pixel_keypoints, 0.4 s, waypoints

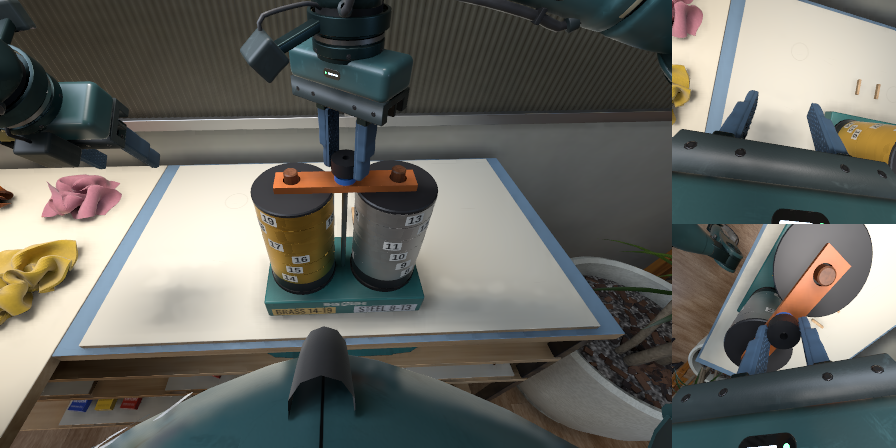R 12 -76 346, 1 68 74, -79 -45 42, 35. L -279 -87 377, -1 18 98, 100 -3 2, 60. Base. Head -2 47. Camera 480, 0 -68 -73

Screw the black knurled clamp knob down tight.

R511239501508425484509388515 L194319500 B500500500 E500500
